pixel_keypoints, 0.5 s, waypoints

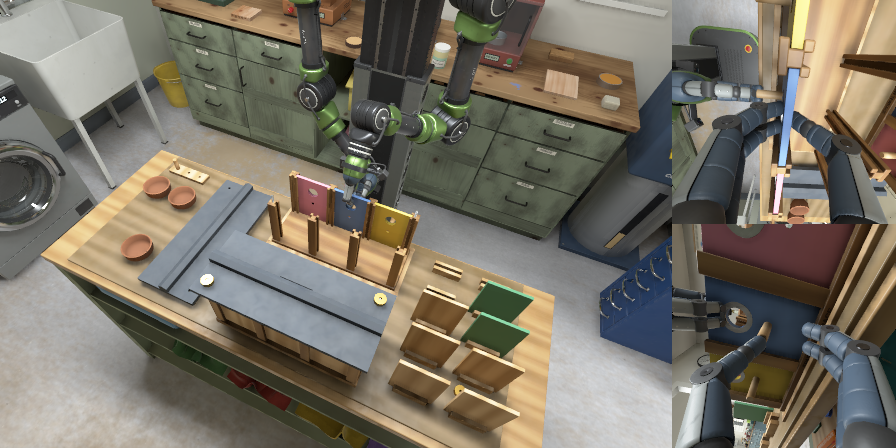R 57 -54 1154, -40 69 -61, -36 49 79, 40, tips 0 -29 146, 12 28 147, -12 28 147. L 45 -73 1037, -5 63 78, -41 70 -59, 2, tips 0 12 144, 12 -7 145, -12 -7 145. Base. Camera 936, 4 -62 -78

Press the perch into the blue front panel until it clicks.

R533430498524457497515474505t500499500i500500500m500499500 L519415504514465507515460502t500470482i500519490m500521489 B500500500
